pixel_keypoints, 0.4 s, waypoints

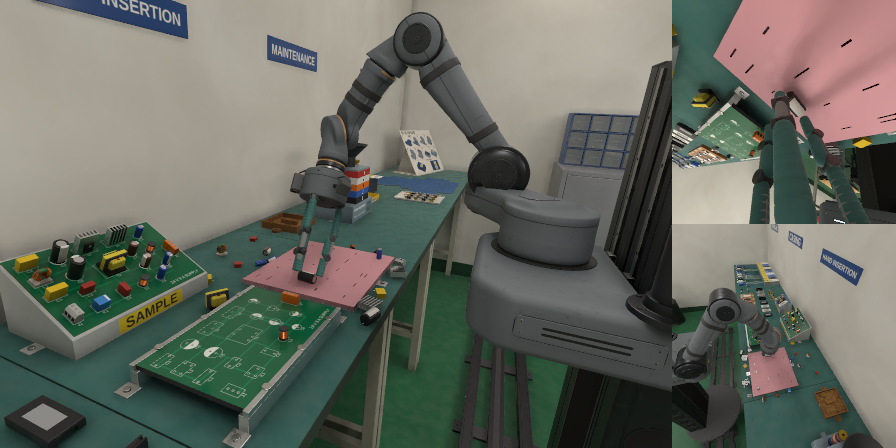R -62 86 777, -23 96 -16, 33 23 92, 48. Base. Camera 353, 5 -96 -28

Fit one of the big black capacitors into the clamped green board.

R481465480466550487472550495 B500500500
